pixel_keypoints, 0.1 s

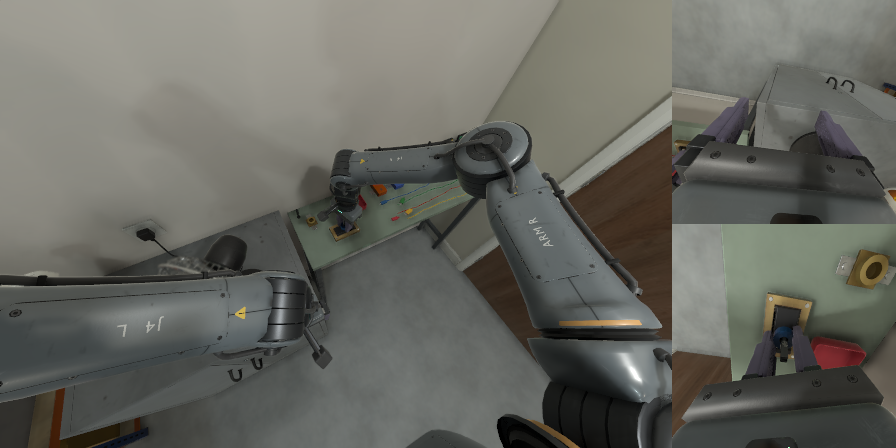R 31 2 790, 0 52 85, -73 -58 36, 26. L -75 237 533, 0 52 85, -90 38 -23, 94. Camera 715, 0 -52 -85

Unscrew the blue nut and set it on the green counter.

R509469500516504503500495497 L460634499
